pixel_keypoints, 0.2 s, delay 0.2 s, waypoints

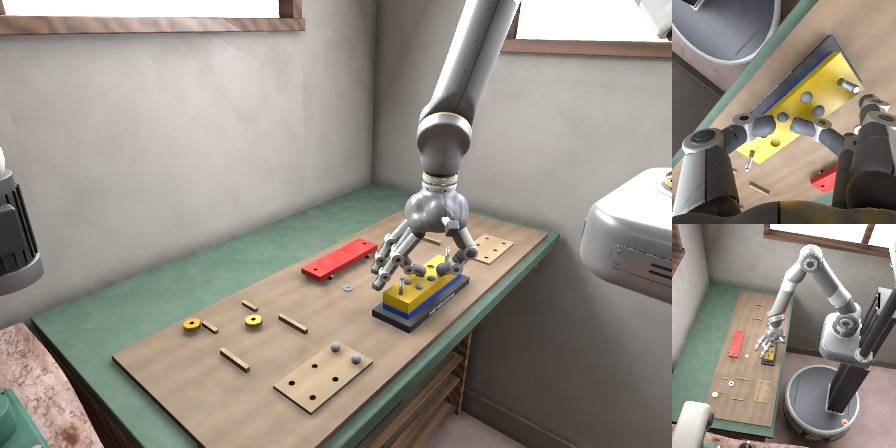R 183 97 879, 0 92 40, -100 1 -2, 18, tips 0 -22 157, 30 104 172, 0 19 159, -30 101 173. Base. Camera 516, 0 -92 -40

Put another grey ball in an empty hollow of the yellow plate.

R579471438587562442562562442t500500501i500517487m500500500r500523485 B500500500
